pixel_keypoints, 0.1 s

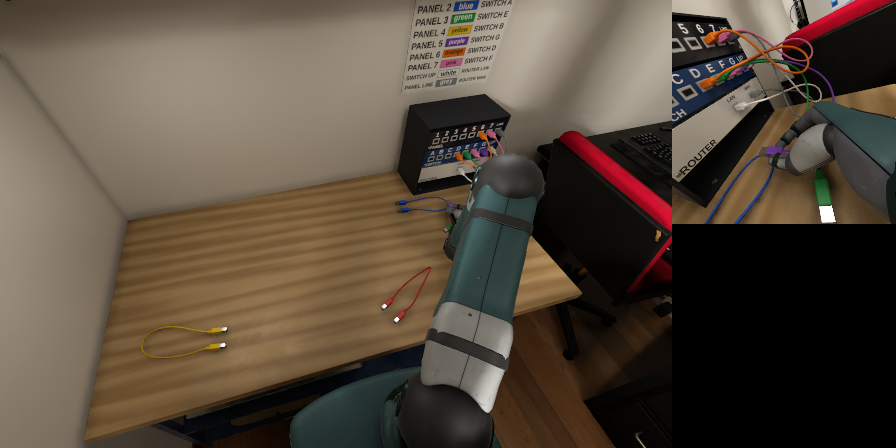R 377 -52 1018, -25 -38 89, 96 -20 18, 2, tips 16 34 125, 16 58 126, 6 44 66. Base. Head -15 49. Camera 1562, 0 -66 -75

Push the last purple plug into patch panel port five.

R651487436623468445626467444t501513496i502485495m500500498
